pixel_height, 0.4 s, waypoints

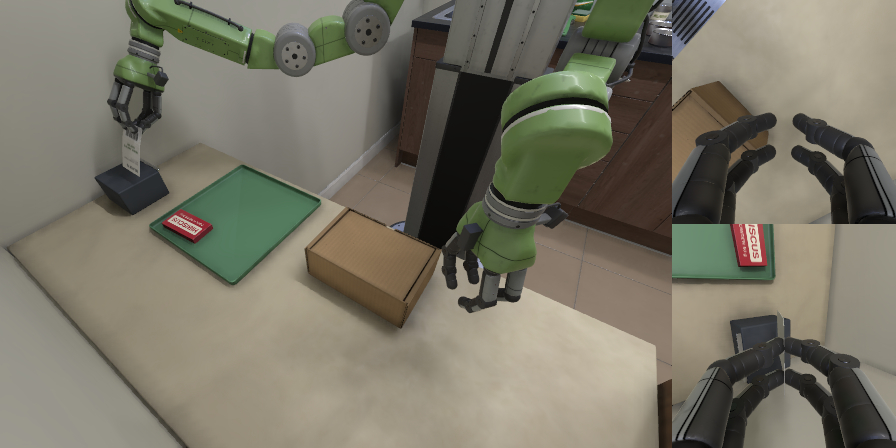R -478 344 665, -33 82 -47, -46 -58 -67, 0, tips 19 -5 145, 18 6 146, -18 5 146, -18 -6 146. L 191 393 252, -1 100 -3, 26 -3 -97, 15, tips 18 16 147, 18 -15 146, -18 -16 147, -18 16 146. Base. Camera 542, -1 71 70, 100 2 0

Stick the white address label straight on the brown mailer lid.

R155139207498500501501t500514493i500479488m500478487r500522487 L469287149500500500501t500500500i500500500m500500500r500500500 B500500500
